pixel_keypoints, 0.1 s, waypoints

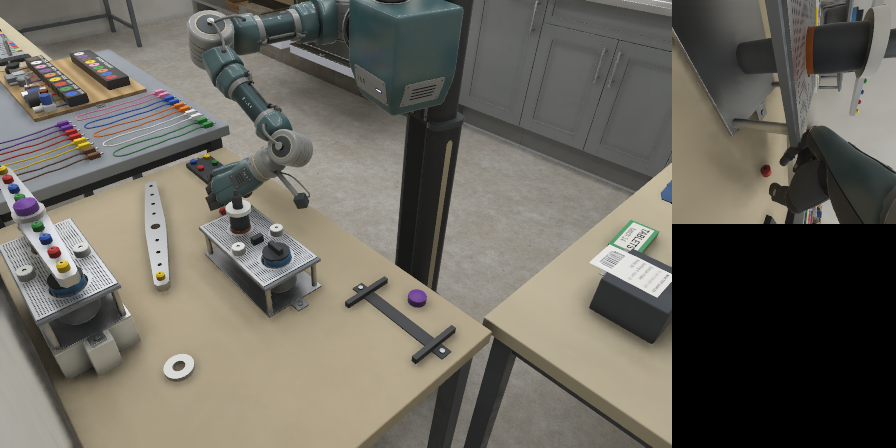R -250 -48 1098, -45 23 86, -76 41 -51, 15, tips 15 26 125, 15 67 126, 6 44 74, -10 40 66, -22 39 60. Base. Camera 1458, -1 -80 -60

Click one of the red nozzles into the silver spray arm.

R403447506395467506379478503t500500500i500500500m500500500r500500499l501500500 B500500500
